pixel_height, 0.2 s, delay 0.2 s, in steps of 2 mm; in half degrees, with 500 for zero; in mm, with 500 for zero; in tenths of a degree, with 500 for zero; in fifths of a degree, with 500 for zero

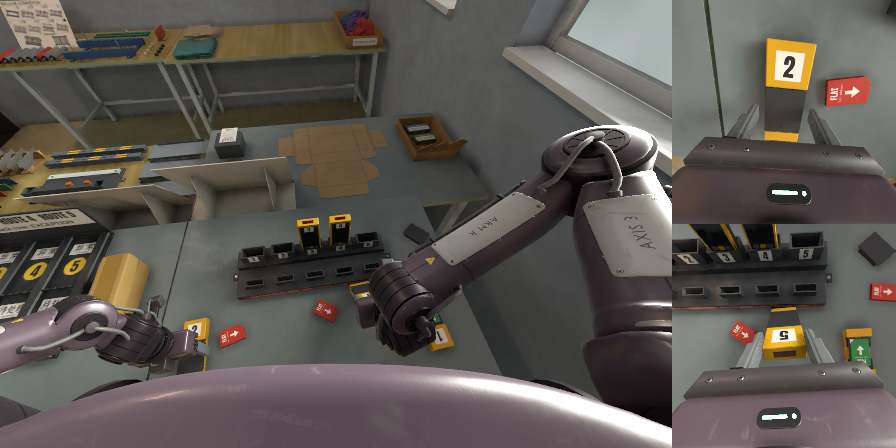R 86 568 195, -11 85 51, 98 0 22, 58. L -363 666 84, 0 100 -1, 98 0 21, 71. Base. Head 0 54. Camera 1556, 0 81 59, 100 0 0

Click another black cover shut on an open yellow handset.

R373258526478503497491 L187340470500429501500 B500500500
